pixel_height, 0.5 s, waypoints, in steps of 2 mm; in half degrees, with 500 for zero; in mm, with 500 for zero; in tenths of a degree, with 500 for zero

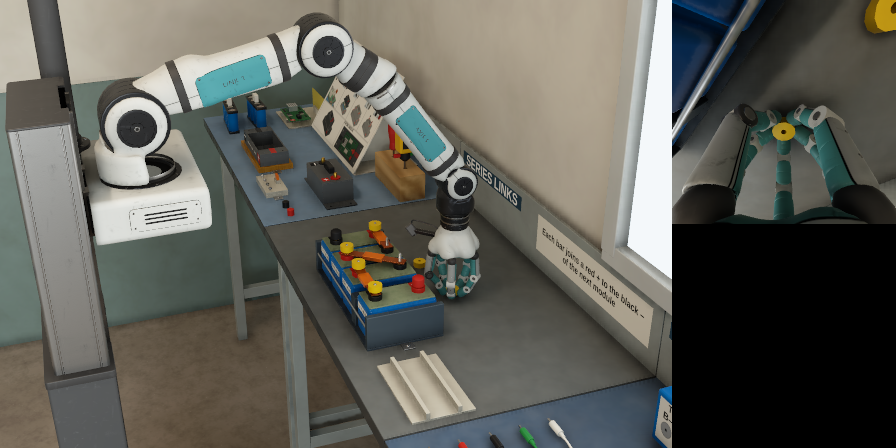R 217 992 1690, 0 100 0, 99 1 12, 22, tips 0 -19 146, 18 -6 147, 12 15 146, -11 15 147, -19 -6 146. Base. Camera 1858, -1 44 90, 100 3 0

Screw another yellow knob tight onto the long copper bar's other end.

R452279442501482500484t500512493i482506490m488486490r512484489l517506490
